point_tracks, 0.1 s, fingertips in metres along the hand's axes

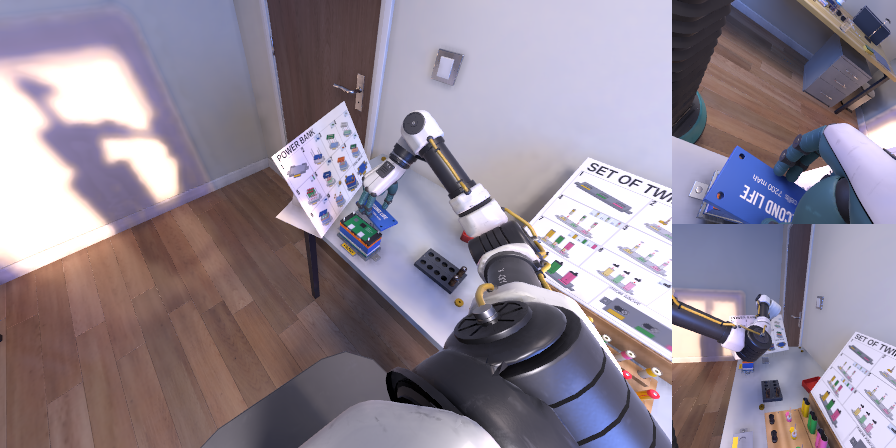R 113 -41 680, -2 66 75, -88 35 -33, 41, tips 14 19 124, 23 73 125, 6 76 125, -10 43 56, -22 42 51. Base. Head -32 47. Camera 646, 2 -66 -75
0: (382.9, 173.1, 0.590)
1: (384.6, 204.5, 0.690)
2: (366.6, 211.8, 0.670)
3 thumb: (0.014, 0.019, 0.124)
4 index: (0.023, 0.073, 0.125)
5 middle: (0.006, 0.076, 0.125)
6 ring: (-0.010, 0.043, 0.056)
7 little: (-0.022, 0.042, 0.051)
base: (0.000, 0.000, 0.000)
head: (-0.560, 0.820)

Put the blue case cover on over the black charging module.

0: (383.4, 173.1, 0.590)
1: (383.0, 205.3, 0.688)
2: (369.2, 210.9, 0.672)
3 thumb: (0.017, 0.039, 0.120)
4 index: (0.023, 0.065, 0.123)
5 middle: (0.006, 0.066, 0.122)
6 ring: (-0.011, 0.043, 0.056)
base: (-0.024, -0.026, 0.081)
head: (-0.559, 0.821)
